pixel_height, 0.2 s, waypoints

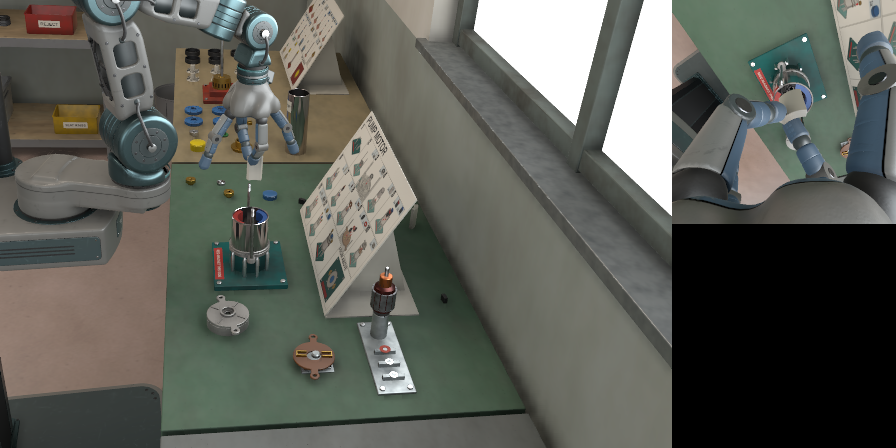R -118 675 1412, 0 100 0, 51 0 -86, 2, tips 0 -10 156, 98 0 156, 0 11 157, -98 0 156. Base. Camera 919, 4 50 86, 100 -8 0

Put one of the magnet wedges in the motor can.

R245163230499500501498t500514491i500500500m500477485r500500500 B500500500
